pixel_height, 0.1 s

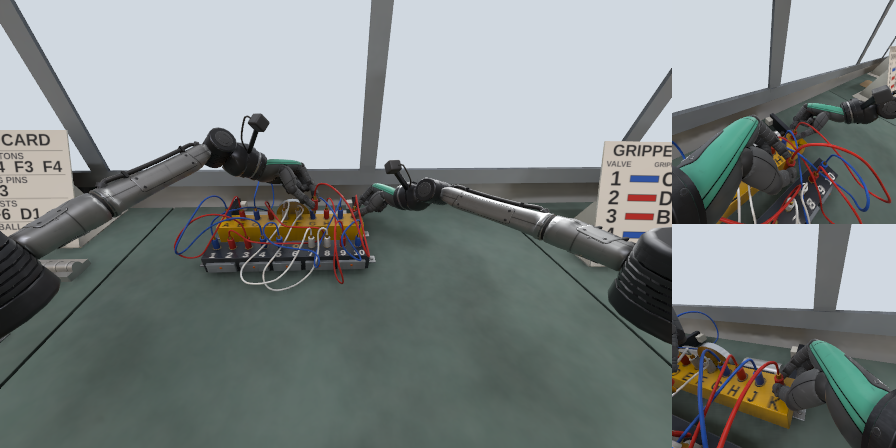R 60 355 559, -68 73 5, -4 -10 99, 0, tips 18 37 124, 15 60 126, 7 45 63, -10 43 56, -22 41 51. L -48 277 494, 65 72 -25, -37 0 -93, 7, tips 15 -26 124, 17 -51 125, 6 -45 64, -10 -42 57, -22 -42 52. Base. Camera 429, 1 58 82, 100 -1 0

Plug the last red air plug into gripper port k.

R355213067499500499500t502534482i508463480m500500500r500500500l500500500 L314198151500500500493t501493498i501507498m500500500r500500500l500500500 B500500500
